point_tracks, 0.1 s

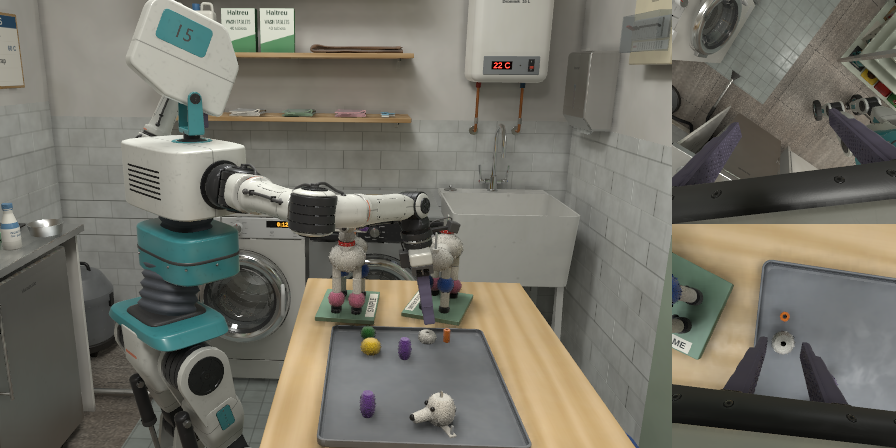R 212 206 1361, 17 96 24, -6 26 -96, 48. L -485 -345 2020, -1 97 26, 68 19 -71, 128. Base. Camera 621, 1 -97 -25
0: (419.8, 263.5, 1.332)
1: (425.7, 306.6, 1.394)
2: (428.2, 318.5, 1.328)
10: (190.9, 85.8, 1.989)
11: (204.3, 123.4, 1.968)
12: (182.1, 120.4, 2.072)
base: (0.000, 0.000, 0.000)

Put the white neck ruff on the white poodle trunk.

0: (419.9, 265.2, 1.334)
1: (425.6, 308.3, 1.395)
2: (428.2, 320.2, 1.329)
10: (191.0, 85.8, 1.989)
11: (204.3, 123.4, 1.968)
12: (182.1, 120.4, 2.072)
